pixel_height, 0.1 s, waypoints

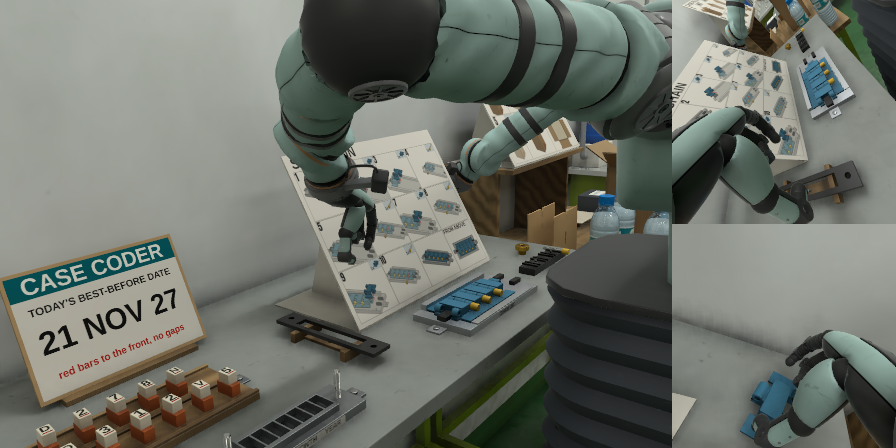R 190 357 1357, -35 91 -24, -55 0 83, 42, tips 13 2 99, 13 77 100, 5 36 63. L 21 244 760, 0 100 1, -37 0 -93, 33, tips 13 -8 92, 13 -71 92, 5 -37 62. Base. Camera 395, -1 25 97, 100 5 0

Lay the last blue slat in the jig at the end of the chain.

R423222037501500500501t500500500m500500499 L359256152500502500501t500500501i500500500m500500499 B500500500
